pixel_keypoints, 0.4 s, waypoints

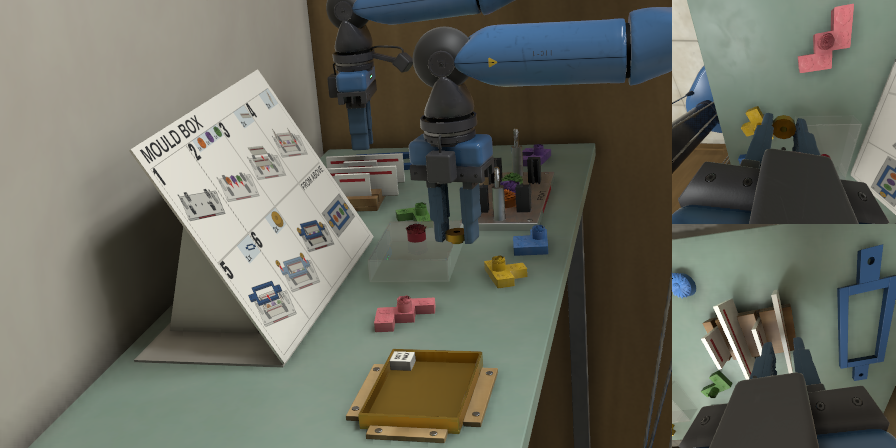R 44 -142 1893, 10 94 32, 20 -33 92, 26. L 154 9 1428, 10 94 32, -89 -5 44, 29. Base. Camera 565, -10 -94 -32

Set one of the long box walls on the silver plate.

R520298505525407505529396505 L613374500603507499636509501 B500500500
